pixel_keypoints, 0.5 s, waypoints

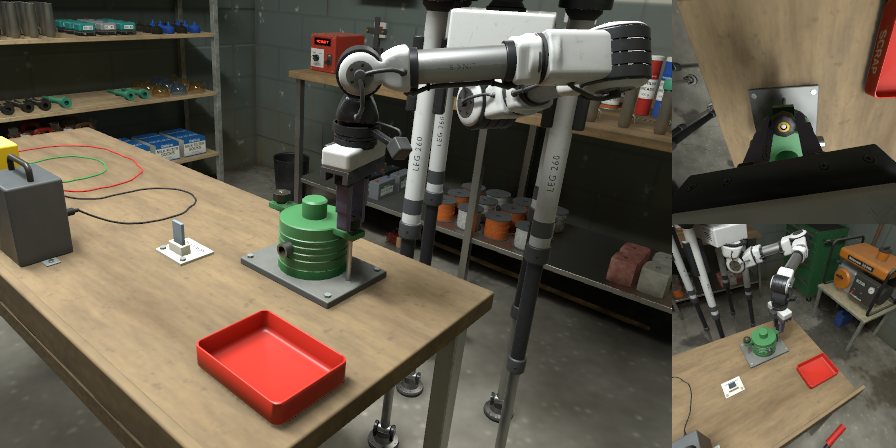R 23 -9 855, -5 92 40, -54 31 -78, 32. Base. Camera 455, 5 -92 -40

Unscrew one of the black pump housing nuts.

R517378500529484496497496504 B500500500
